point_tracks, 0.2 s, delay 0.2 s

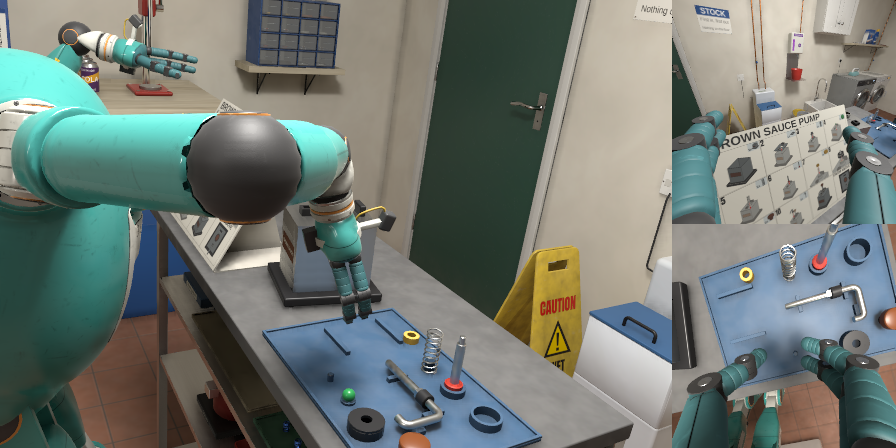R 20 113 922, 16 87 47, 26 42 -87, 37, tips 0 -28 145, 12 27 147, -12 26 147. L -336 -341 1392, 96 25 9, -1 37 -93, 126, tips 0 75 145, 12 -74 147, -12 -74 147. Base. Camera 559, 10 -93 -35
0: (335.6, 229.2, 0.866)
1: (343.7, 290.4, 0.947)
2: (354.6, 311.1, 0.898)
3: (0.000, -0.028, 0.145)
4: (0.012, 0.027, 0.147)
5: (-0.012, 0.026, 0.147)
10: (127.5, 52.6, 1.382)
11: (173.4, 72.6, 1.324)
12: (189.2, 63.3, 1.460)
13: (0.000, 0.075, 0.145)
14: (0.012, -0.074, 0.147)
15: (-0.012, -0.074, 0.147)
base: (0.000, 0.000, 0.000)

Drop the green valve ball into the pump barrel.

0: (343.4, 283.1, 0.836)
1: (343.0, 349.6, 0.906)
2: (355.7, 371.3, 0.855)
3: (0.000, -0.027, 0.145)
4: (0.012, 0.027, 0.146)
10: (127.6, 52.6, 1.382)
11: (173.5, 72.8, 1.324)
12: (189.3, 63.5, 1.460)
